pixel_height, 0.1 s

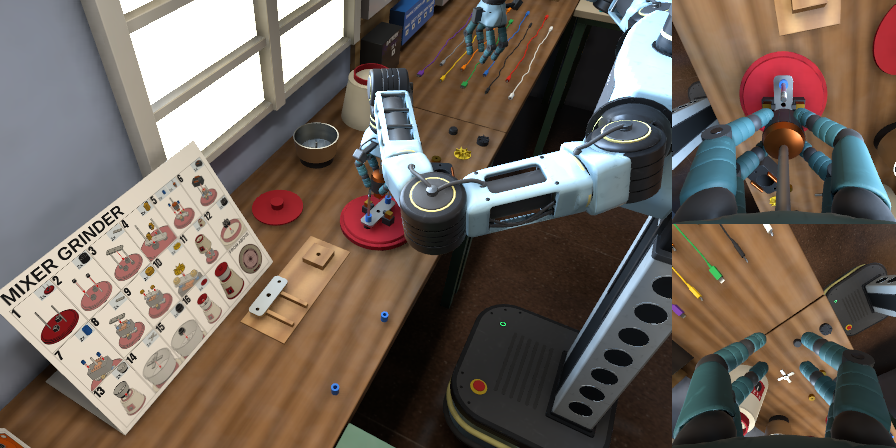R 381 613 1255, 0 100 0, 44 0 -90, 36, tips 19 -26 131, 19 26 131, -19 26 131, -19 -26 131. L 92 687 822, 0 100 0, -77 0 63, 20, tips 19 17 131, 19 -19 131, -19 -18 131, -19 18 131. Base. Camera 815, 0 70 71, 100 0 0

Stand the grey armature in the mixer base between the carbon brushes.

R482052201500500500501t500500500i500500500m500500500r500500500 L379185112500500500485t499489496i500519493m500520492r500481492 B500500500
